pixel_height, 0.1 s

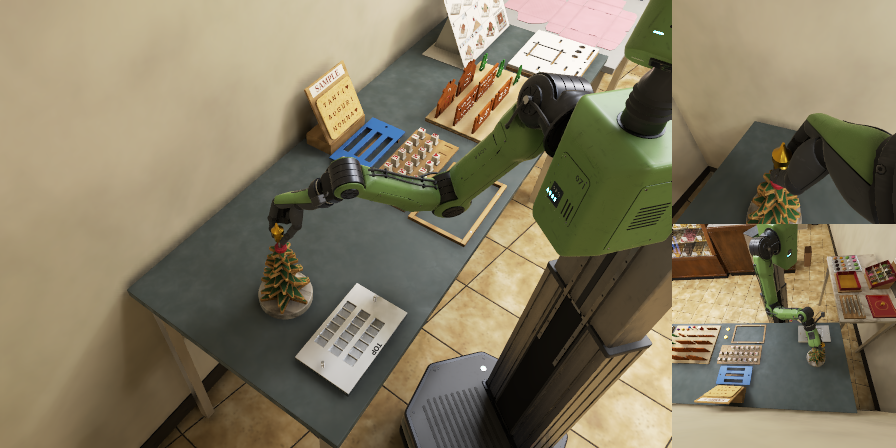R -119 919 757, -28 89 -36, -79 0 61, 6, tips 20 33 124, 15 62 125, 7 46 61, -11 44 55. Base. Camera 1159, 1 76 65, 100 -1 0

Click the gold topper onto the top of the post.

R279237236500500500494t498518494i504479492m500500500r500500500
